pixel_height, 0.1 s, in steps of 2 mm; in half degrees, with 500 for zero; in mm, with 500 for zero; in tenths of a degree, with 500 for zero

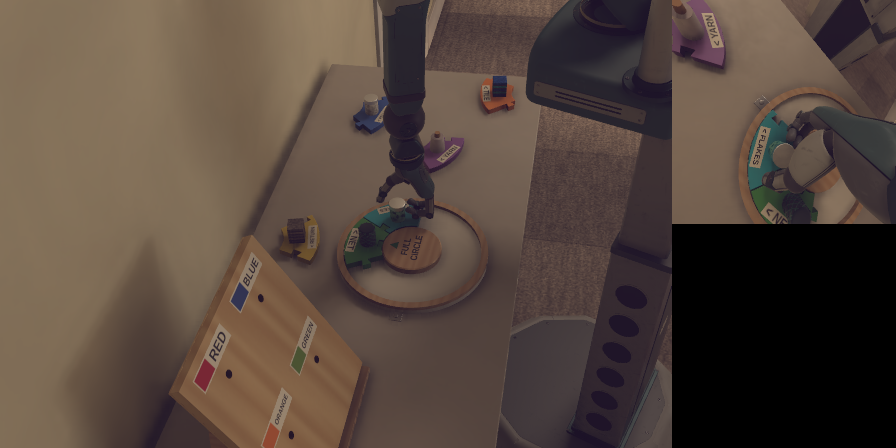R 21 1103 1177, -57 82 12, 80 58 -15, 40, tips 15 14 124, 23 68 96, 5 71 100. Base. Camera 2039, -6 70 72, 100 9 0

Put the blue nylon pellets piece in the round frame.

R395192483500502500501t500500500i500500500m500499500 B500500500
